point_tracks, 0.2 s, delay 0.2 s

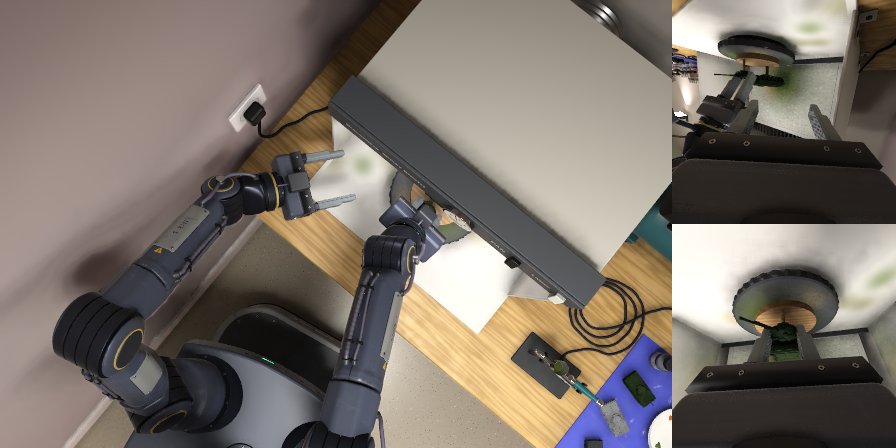R 173 -23 1114, 40 -34 85, -71 -70 6, 35. L 12 -87 1072, 92 -21 32, -25 -97 8, 72. Camera 1190, 0 -8 -100
0: (407.3, 233.2, 1.012)
1: (436.7, 220.9, 1.112)
2: (415.7, 200.7, 1.116)
10: (279.0, 188.0, 1.034)
11: (335.3, 151.3, 1.076)
12: (347.9, 199.7, 1.068)

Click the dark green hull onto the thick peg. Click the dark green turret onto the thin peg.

0: (407.3, 233.5, 1.013)
1: (439.1, 223.4, 1.113)
2: (413.2, 198.4, 1.116)
10: (279.0, 187.9, 1.034)
11: (335.3, 151.2, 1.076)
12: (347.9, 199.6, 1.069)
